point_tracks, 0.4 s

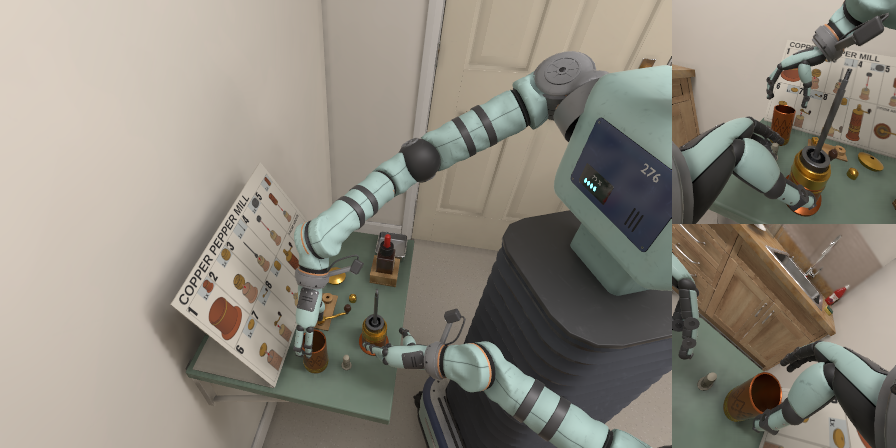R -47 221 799, 3 71 70, -32 67 -67, 70, tips 12 -2 104, 20 80 106, 5 81 105. L 101 237 825, -28 -12 95, 93 -28 24, 49, tips 12 3 105, 13 -81 106, 5 -37 62. Base. Camera 1686, -3 -71 -70
0: (306.8, 298.9, 0.715)
1: (319.4, 314.9, 0.829)
2: (303.3, 353.4, 0.769)
3: (0.012, -0.002, 0.104)
4: (0.020, 0.080, 0.106)
5: (0.005, 0.081, 0.105)
10: (410.6, 364.3, 0.711)
11: (398.6, 331.8, 0.833)
12: (368.4, 343.5, 0.817)
13: (0.012, 0.003, 0.105)
14: (0.013, -0.081, 0.106)
15: (0.005, -0.037, 0.062)
base: (0.000, 0.000, 0.000)

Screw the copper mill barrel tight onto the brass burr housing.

0: (306.7, 298.3, 0.716)
1: (319.3, 314.3, 0.831)
2: (303.2, 352.8, 0.771)
10: (410.6, 363.6, 0.712)
11: (398.6, 331.3, 0.835)
12: (368.5, 343.0, 0.818)
